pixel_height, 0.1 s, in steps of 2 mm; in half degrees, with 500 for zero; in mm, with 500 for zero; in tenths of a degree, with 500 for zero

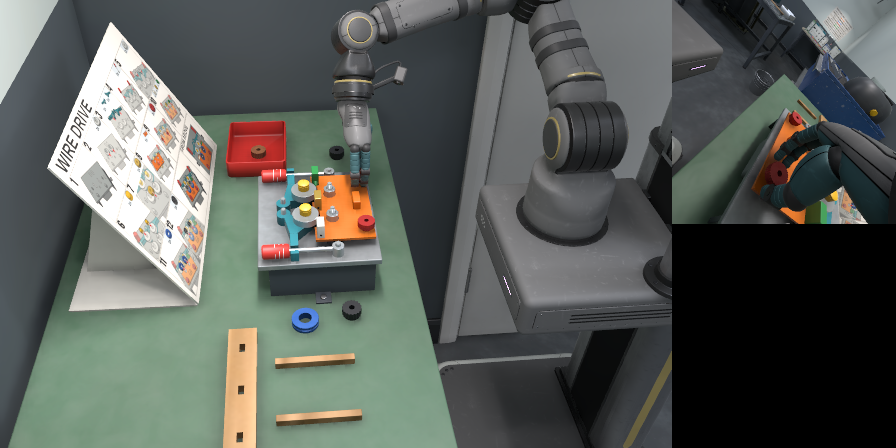R 37 655 882, -1 100 0, -2 0 -100, 30, tips 13 18 105, 20 61 106, 6 61 105. Base. Camera 1583, 0 66 76, 100 0 0

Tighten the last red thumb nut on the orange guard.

R358172463500417499501t500499500m500499500 B500500500
